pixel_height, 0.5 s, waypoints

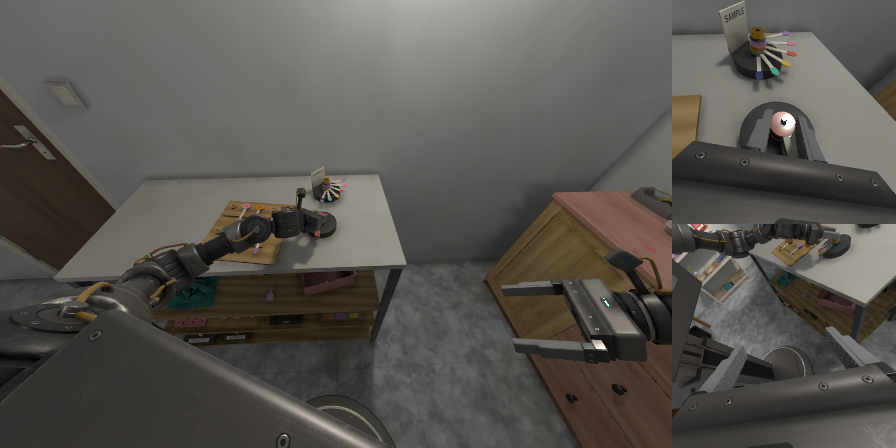R 307 383 156, -79 56 24, 43 24 87, 110. L -60 561 593, 38 54 75, 88 2 -47, 32. Camera 630, 0 72 70, 100 0 0

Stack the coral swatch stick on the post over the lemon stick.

R515314247 L319215061497500501517
